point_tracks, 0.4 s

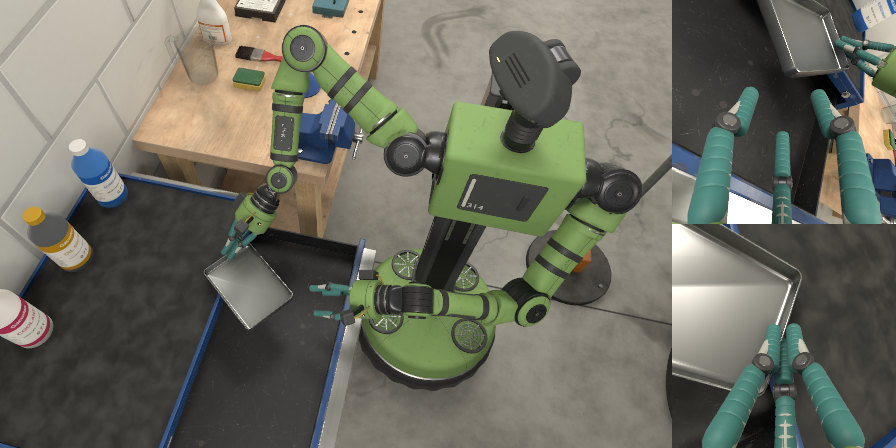R -258 67 1146, -59 76 29, -74 -37 -56, 7. L -35 169 1082, -89 5 46, -35 -73 -59, 55. Camera 2014, 1 -51 -86
0: (255.2, 212.8, 1.111)
1: (233.2, 252.5, 1.154)
2: (223.5, 248.8, 1.139)
10: (367.8, 298.3, 1.026)
11: (313.3, 286.5, 1.060)
12: (325.4, 307.3, 1.104)

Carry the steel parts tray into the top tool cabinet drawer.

0: (264.4, 207.8, 1.120)
1: (244.2, 249.2, 1.159)
2: (236.9, 247.1, 1.147)
10: (364.9, 298.6, 1.029)
11: (310.6, 286.9, 1.062)
12: (322.7, 307.7, 1.106)
